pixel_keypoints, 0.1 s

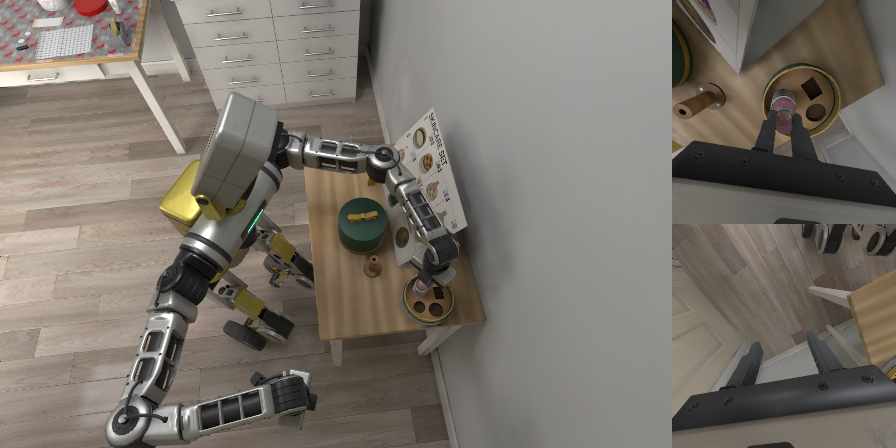R -85 416 923, 1 46 89, 19 -87 45, 62. L 257 159 1130, 1 46 89, 73 60 -32, 20. Base. Camera 1200, -1 -46 -89

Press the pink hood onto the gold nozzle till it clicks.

R458758500 L597558500590585503585577497 B500500500
